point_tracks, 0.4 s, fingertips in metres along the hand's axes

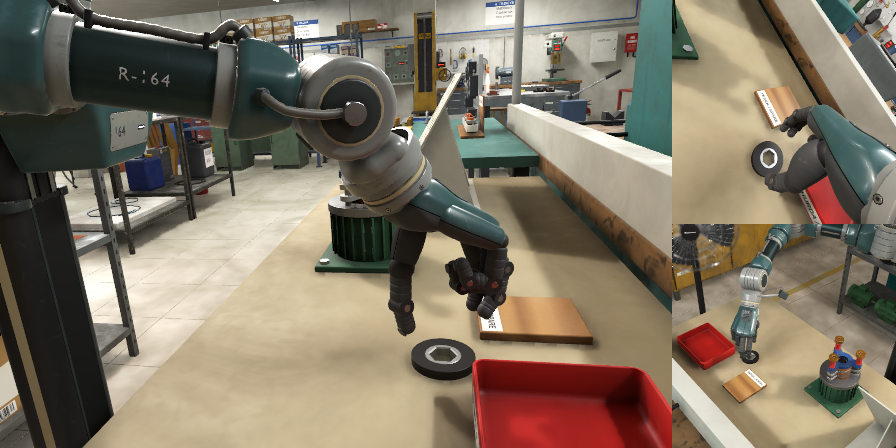R 102 81 456, 6 96 27, 92 -16 36, 65, tips 15 7 124, 23 87 125, 6 87 125, -10 40 66, -21 39 59. Base. Camera 264, -7 -96 -28
0: (443.9, 183.6, 0.423)
1: (404.0, 319.8, 0.440)
2: (480.1, 299.7, 0.471)
3 thumb: (0.015, 0.007, 0.124)
4 index: (0.023, 0.087, 0.125)
5 middle: (0.006, 0.087, 0.125)
6 ring: (-0.010, 0.040, 0.066)
7 little: (-0.021, 0.039, 0.059)
base: (0.000, 0.000, 0.000)

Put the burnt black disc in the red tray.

0: (441.0, 213.5, 0.430)
1: (400.8, 345.6, 0.449)
2: (477.8, 325.4, 0.477)
